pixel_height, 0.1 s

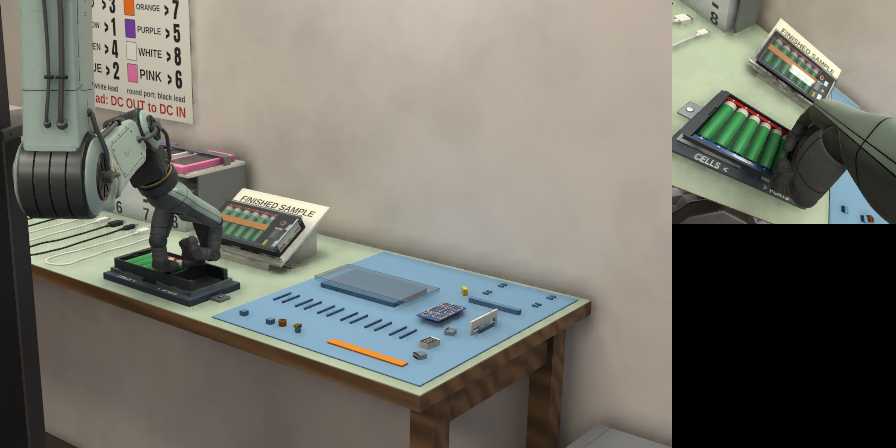R -251 571 1687, -8 99 -9, 71 12 69, 3, tips 22 39 129, 25 70 127, 8 52 89, -13 48 80. Camera 596, 0 28 96, 100 0 0

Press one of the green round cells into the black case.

R180281013497500502503t500499500i498507505m500500500r500500499
